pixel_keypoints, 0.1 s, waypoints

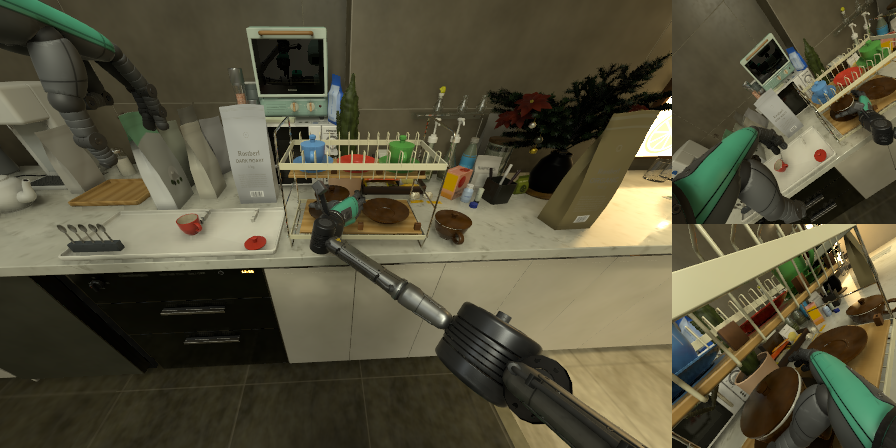R -2 -78 685, -34 -32 88, 93 -26 27, 96, tips 15 -30 113, 21 118 117, 4 118 118, -13 119 114, -28 115 94. L -247 -108 270, -1 70 72, 0 72 -70, 76, tips 15 -1 125, 24 -92 125, 7 -92 125, -10 -40 66, -21 -39 60. Base. Head 0 30. Camera 469, 0 -81 -59

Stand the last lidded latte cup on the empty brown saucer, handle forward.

R515481447480470454517458456t500499499i500500500m500500500r500500500l500501500 L202155502266398495320342506t500501500i500500500m500500500r500500499l501500499 B500500500 E503504
